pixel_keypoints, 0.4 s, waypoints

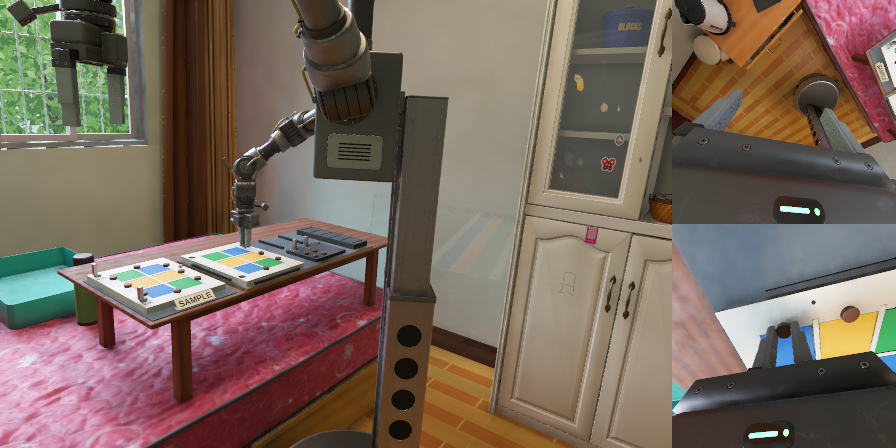R -343 73 1753, -5 97 24, 78 18 -59, 20. L -346 -155 670, -5 97 24, 4 -23 97, 110. Base. Camera 1337, 5 -97 -24

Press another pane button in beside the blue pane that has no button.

R409483501407528497410530504 L255207500 B500500500
